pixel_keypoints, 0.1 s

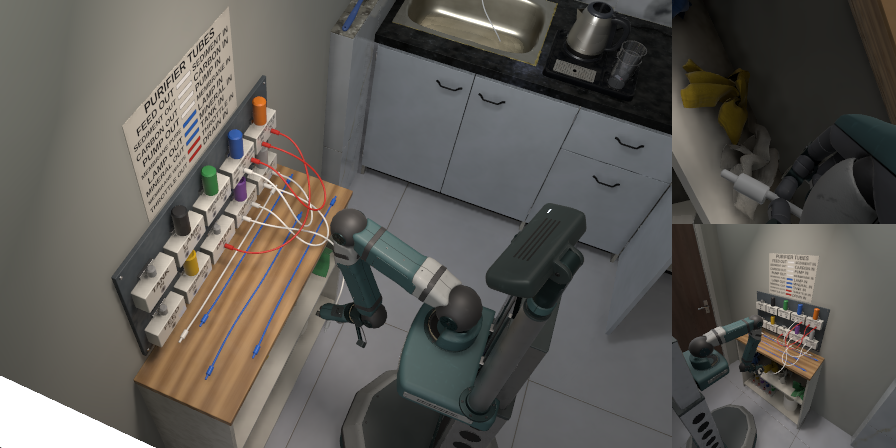R -22 298 2106, -10 23 97, -96 -28 -3, 0, tips 18 37 107, 19 52 108, 6 45 62. Base. Camera 2517, 6 -59 -80

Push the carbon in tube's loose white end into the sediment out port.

R494615479495637475489632476t501515491i503487491m500499501
